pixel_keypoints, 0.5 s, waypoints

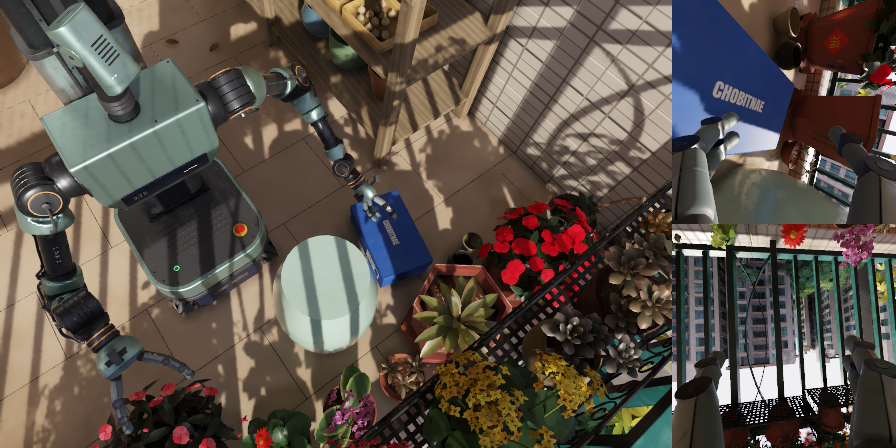R -359 352 901, 64 76 7, 71 -63 31, 126, tips 0 -75 146, 12 74 147, -12 74 147. L 171 -27 1574, 62 73 28, 43 -2 -90, 100, tips 0 59 146, 12 -57 147, -12 -58 146. Camera 1633, 3 -43 -90

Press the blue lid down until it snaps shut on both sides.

R283692500i500500500m500500500 L550452477565506507546480500t500500500i500500500m500500500
